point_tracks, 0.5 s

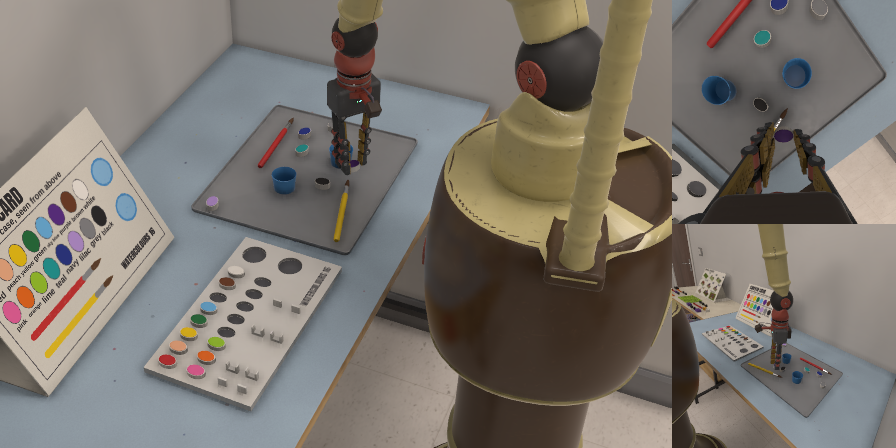R 33 -130 1987, 0 75 66, 88 -30 35, 30. Base. Camera 1284, 1 -76 -65
0: (352.5, 106.1, 1.908)
1: (340.3, 160.3, 1.978)
2: (362.7, 153.2, 1.996)
base: (0.000, 0.000, 0.000)

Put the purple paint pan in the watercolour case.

0: (303.3, 142.7, 1.819)
1: (291.9, 195.4, 1.895)
2: (316.4, 193.8, 1.899)
